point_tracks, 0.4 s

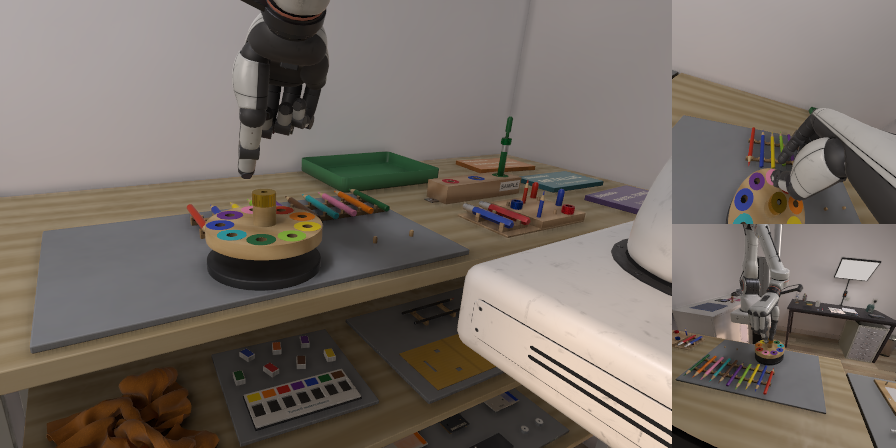R -116 -87 595, -23 89 39, -11 -42 90, 3, tips 21 48 176, 22 83 178, 9 62 106, -15 57 94, -30 56 85. Base. Camera 273, 4 -94 -35
0: (262.6, 64.0, 0.549)
1: (246.9, 159.9, 0.585)
2: (248.0, 154.8, 0.606)
3: (0.021, 0.048, 0.176)
4: (0.022, 0.083, 0.178)
5: (0.009, 0.062, 0.106)
6: (-0.015, 0.057, 0.094)
7: (-0.030, 0.056, 0.085)
base: (0.000, 0.000, 0.000)

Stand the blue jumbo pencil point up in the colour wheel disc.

0: (254.8, 76.5, 0.603)
1: (236.7, 164.3, 0.625)
2: (231.8, 160.6, 0.640)
3: (0.021, 0.049, 0.177)
5: (0.009, 0.062, 0.105)
6: (-0.014, 0.057, 0.094)
